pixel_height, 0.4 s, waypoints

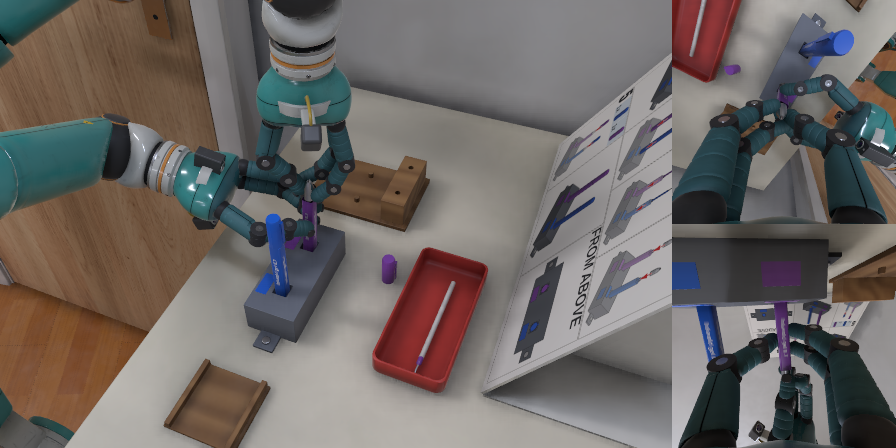R -52 557 543, 93 25 -27, 28 0 96, 8, tips 0 -13 145, 12 11 146, -12 11 146. L -47 508 547, -4 100 -2, -100 -4 -7, 0, tips 0 8 144, 12 -12 147, -12 2 142. Camera 638, -2 72 69, 100 3 0

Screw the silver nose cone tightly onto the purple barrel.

R308217081500500500492t500515493i500490496m500489496 L309182130499554499500t500480488i500521490m500509495
